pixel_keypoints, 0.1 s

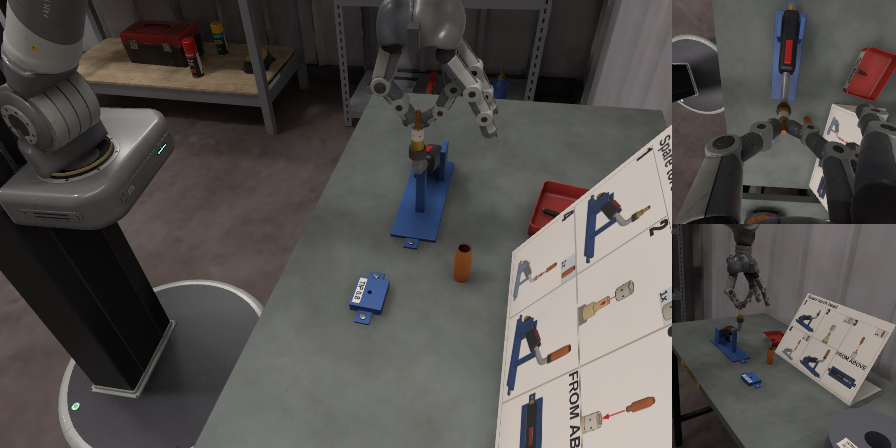R 121 -164 737, 10 73 68, 96 11 -25, 2, tips 0 -14 174, 30 101 174, 0 11 177, -30 102 173. Camera 629, -9 -73 -68

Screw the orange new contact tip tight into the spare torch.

R582211499575329502586334497t500533480i500496502m500451464r500494503
